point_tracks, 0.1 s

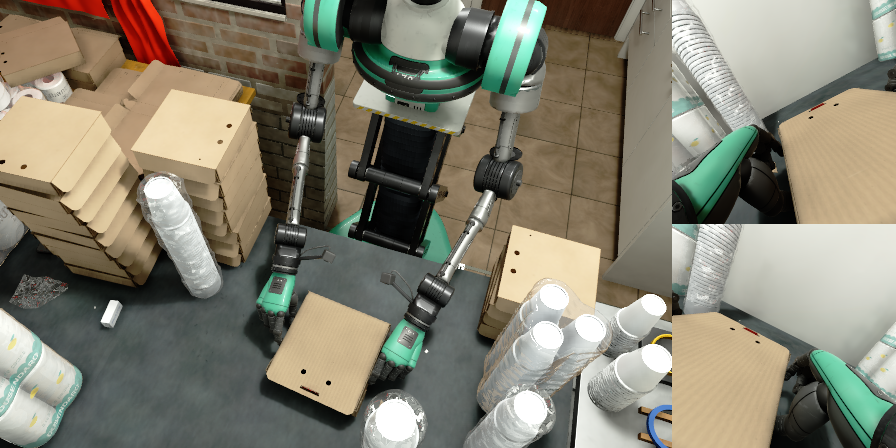R -115 248 1216, 8 86 50, -37 49 -79, 33, tips 14 14 124, 15 80 125, 6 44 74, -10 40 66, -21 39 59. L 91 322 1166, -37 70 61, 37 -49 79, 33, tips 14 -14 124, 15 -80 126, 6 -44 74, -10 -40 66, -22 -39 60. Base. Camera 1192, -2 -55 -83
0: (278.9, 288.7, 1.156)
1: (290.6, 322.9, 1.237)
2: (280.4, 337.6, 1.196)
3: (0.014, 0.014, 0.124)
4: (0.015, 0.080, 0.125)
5: (0.006, 0.044, 0.074)
6: (-0.010, 0.040, 0.066)
7: (-0.021, 0.039, 0.059)
10: (400.0, 337.3, 1.092)
11: (379.6, 359.6, 1.187)
12: (372.2, 376.5, 1.145)
13: (0.014, -0.014, 0.124)
14: (0.015, -0.080, 0.126)
15: (0.006, -0.044, 0.074)
16: (-0.010, -0.040, 0.066)
17: (-0.022, -0.039, 0.060)
base: (0.000, 0.000, 0.000)

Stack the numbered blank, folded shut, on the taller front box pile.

0: (279.5, 283.0, 1.140)
1: (291.4, 318.1, 1.221)
2: (281.1, 332.9, 1.179)
3: (0.017, 0.014, 0.125)
4: (0.015, 0.079, 0.125)
5: (0.006, 0.043, 0.075)
7: (-0.021, 0.040, 0.059)
10: (400.8, 331.3, 1.076)
11: (379.9, 354.3, 1.170)
12: (372.4, 371.3, 1.129)
13: (0.017, -0.014, 0.125)
17: (-0.021, -0.039, 0.060)
